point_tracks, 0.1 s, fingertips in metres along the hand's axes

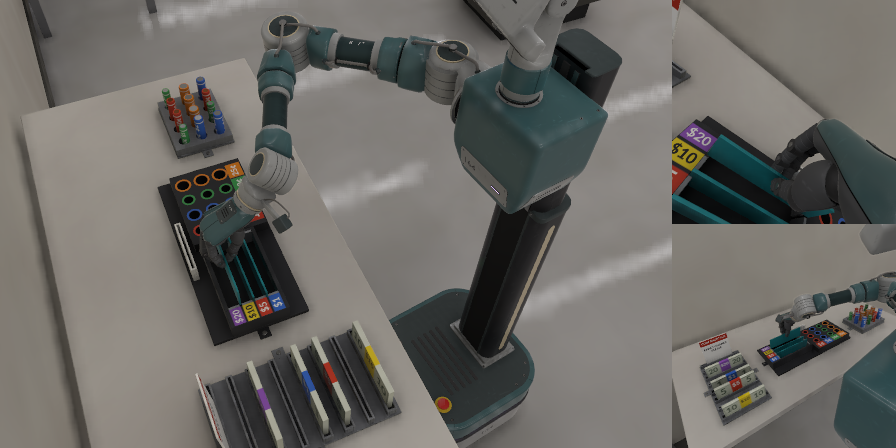R -219 67 1317, -8 63 77, -91 27 -31, 0, tips 15 40 124, 23 55 126, 7 55 125, -10 43 56, -22 42 51. Base. Camera 1179, 1 -61 -79
0: (220.7, 218.2, 1.225)
1: (228.7, 255.6, 1.320)
2: (218.9, 258.5, 1.314)
3 thumb: (0.015, 0.040, 0.124)
4 index: (0.023, 0.055, 0.126)
5 middle: (0.007, 0.055, 0.125)
6 ring: (-0.010, 0.043, 0.056)
7 little: (-0.022, 0.042, 0.051)
base: (0.000, 0.000, 0.000)

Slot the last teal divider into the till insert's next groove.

0: (221.3, 219.3, 1.228)
1: (229.3, 256.5, 1.324)
2: (219.3, 259.4, 1.317)
3 thumb: (0.017, 0.054, 0.119)
4 index: (0.022, 0.048, 0.123)
5 middle: (0.005, 0.049, 0.123)
6 ring: (-0.011, 0.044, 0.055)
7 little: (-0.021, 0.041, 0.051)
